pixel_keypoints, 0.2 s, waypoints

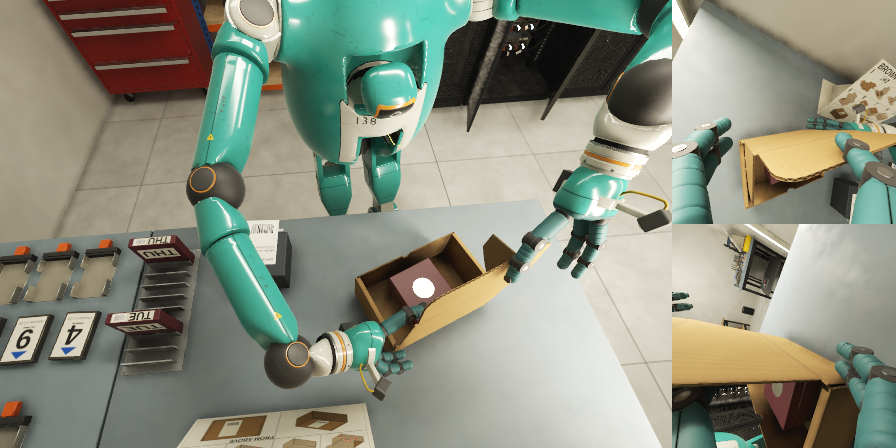R 140 197 575, 87 2 48, -27 84 46, 114, tips 0 -66 146, 12 65 146, -12 65 147. L 296 63 462, -20 87 45, -90 2 -43, 114, tips 0 66 146, 12 -65 147, -12 -65 146. Base. Camera 717, -3 -53 -85

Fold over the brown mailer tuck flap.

R521682500593627502565701497t500500499i500499501m500499500 L716418574645533569705526564i500500500m500501500 B500500500
